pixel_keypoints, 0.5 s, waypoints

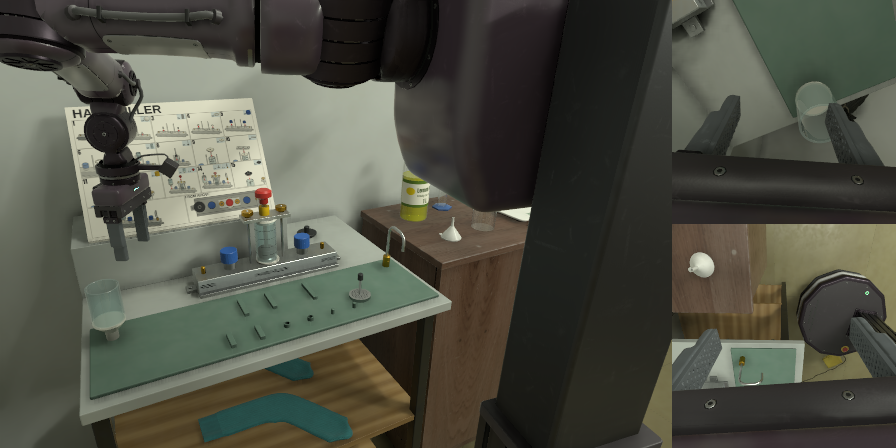R 425 -228 991, -1 93 38, 54 32 -77, 110. L -371 37 818, -1 92 38, -6 38 -92, 72. Camera 531, 1 -92 -39

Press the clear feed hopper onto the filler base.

R699260500 L250473460249587460278550464
